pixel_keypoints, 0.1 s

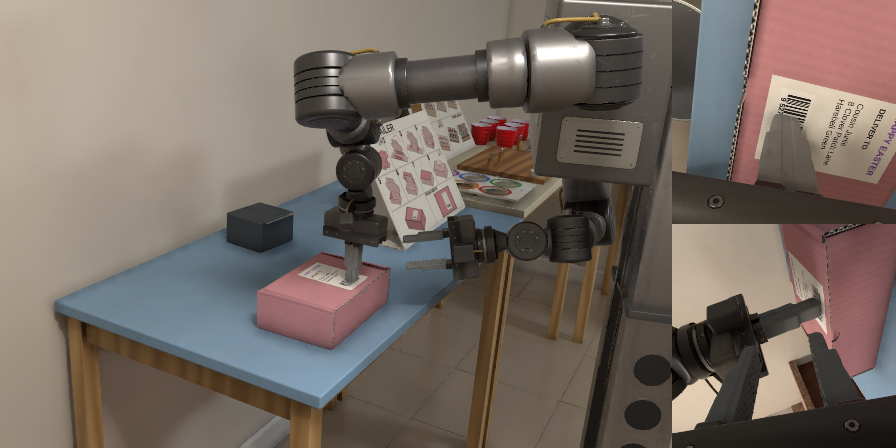R 139 52 1374, -98 10 14, 13 96 23, 40. L 30 95 1392, -5 94 33, -89 -20 42, 0. Base. Camera 629, 5 -94 -33

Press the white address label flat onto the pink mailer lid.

R637531500571517500574563500 L519488501510576501520579501 B500500500
